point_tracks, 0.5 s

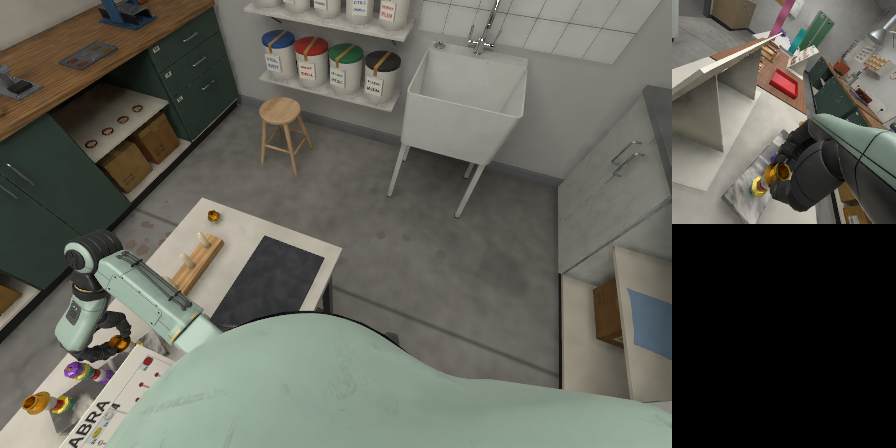R -517 274 699, 0 56 83, -58 67 -46, 22, tips 19 35 148, 31 76 150, 8 76 149, -13 48 75. Base. Camera 878, 0 -56 -83
0: (77.7, 325.5, 0.599)
1: (122.5, 332.3, 0.708)
2: (106.1, 347.5, 0.689)
3: (0.019, 0.035, 0.148)
4: (0.031, 0.076, 0.150)
5: (0.008, 0.076, 0.149)
6: (-0.013, 0.048, 0.075)
base: (0.000, 0.000, 0.000)

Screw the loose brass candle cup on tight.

0: (78.1, 325.2, 0.599)
1: (120.3, 339.2, 0.699)
2: (108.6, 340.5, 0.697)
3: (0.021, 0.044, 0.146)
4: (0.030, 0.069, 0.148)
5: (0.008, 0.073, 0.148)
6: (-0.013, 0.050, 0.069)
